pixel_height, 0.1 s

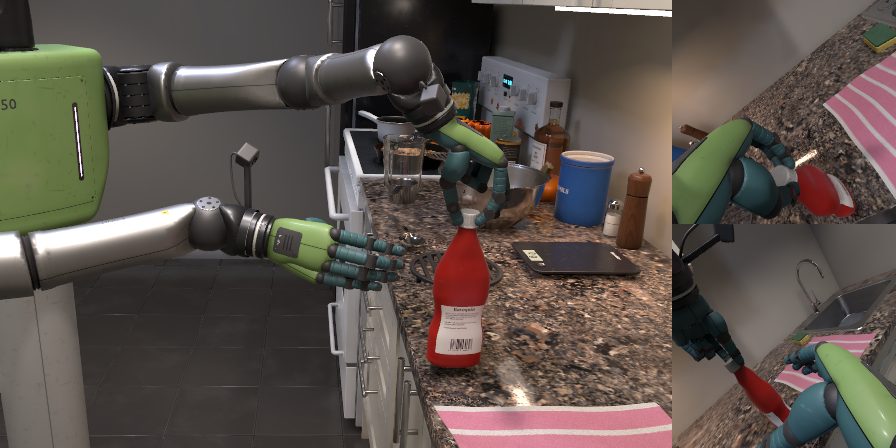R 57 319 851, 86 28 43, 48 -14 -87, 96, tips 16 -12 123, 21 106 124, 4 106 125, -13 107 122, -28 105 102. L 190 274 856, 0 100 1, -100 0 -9, 17, tips 15 -28 124, 23 -56 123, 6 -65 125, -10 -43 55, -22 -42 50. Camera 510, 1 32 95, 100 -3 0

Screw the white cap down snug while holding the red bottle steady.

R371246191t500500500i500500500m500500500r500500499l500499500 L488221235500503499485t502471489i498511495m499518492r500500501l500500500
